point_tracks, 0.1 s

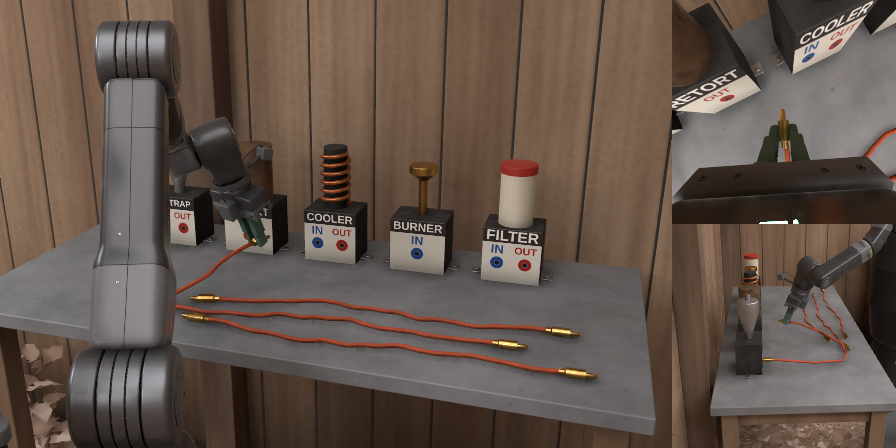R -154 27 1495, 26 77 58, 76 21 -61, 14. Base. Camera 589, -1 -94 -33
0: (235.2, 187.8, 1.425)
1: (249.7, 235.0, 1.506)
2: (262.0, 238.9, 1.484)
base: (0.000, 0.000, 0.000)

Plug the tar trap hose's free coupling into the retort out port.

0: (221.8, 187.3, 1.447)
1: (235.6, 234.2, 1.526)
2: (243.7, 236.0, 1.516)
